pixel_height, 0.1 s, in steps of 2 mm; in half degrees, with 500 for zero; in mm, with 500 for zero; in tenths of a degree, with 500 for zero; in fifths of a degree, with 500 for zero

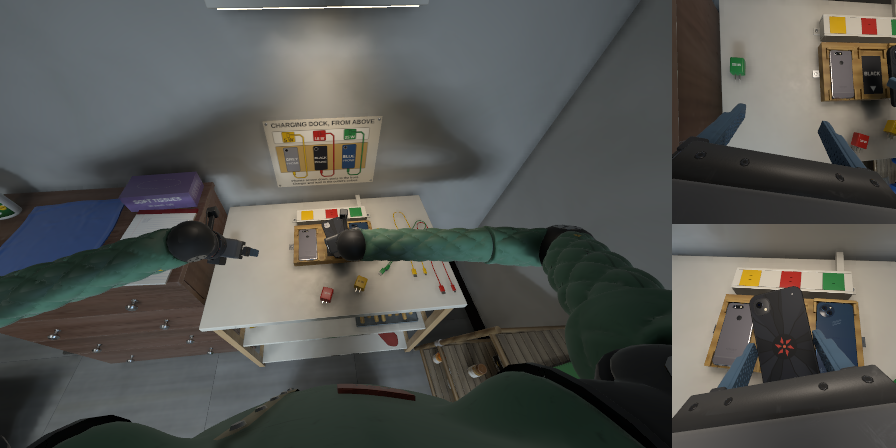R 10 692 513, -18 73 66, 93 -10 36, 76. L -293 610 401, 7 88 47, 99 0 -16, 102. Base. Head -6 50. Camera 1611, 0 77 64, 100 0 0

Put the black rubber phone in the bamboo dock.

R336236454479521503490 L237250501500500500500 B500500500
